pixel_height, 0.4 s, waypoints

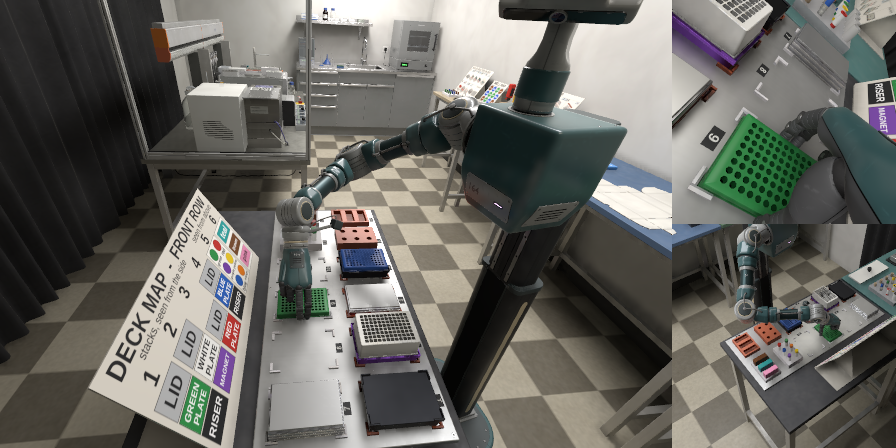R -51 597 556, 0 100 0, 11 0 -99, 80, tips 15 -1 124, 24 94 125, 6 94 125, -10 40 66, -22 39 59. Base. Camera 613, 3 55 84, 100 -5 0

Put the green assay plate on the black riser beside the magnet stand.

R302298019500500500482t501522501i499489501m500491500r500500495l501501496 B500500500
